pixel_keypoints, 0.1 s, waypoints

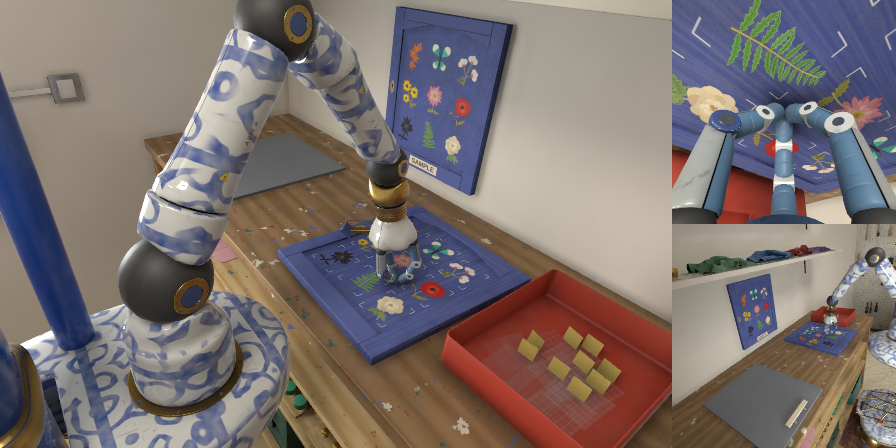R 124 109 895, 13 85 51, 67 -46 59, 3, tips 0 -8 145, 7 6 146, -10 6 147. Base. Camera 593, 3 -85 -53

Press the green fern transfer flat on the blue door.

R553506501553585499561574503t500495502i505498502m500500500 B500500500
